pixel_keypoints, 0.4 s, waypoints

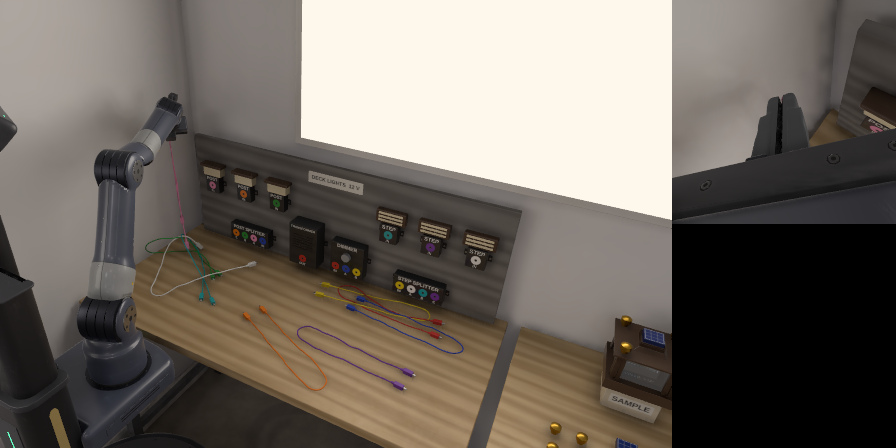R -571 -301 1726, -31 17 94, 93 -15 33, 2. Base. Camera 1037, 4 -87 -49

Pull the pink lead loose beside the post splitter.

R335342501334358502338358500
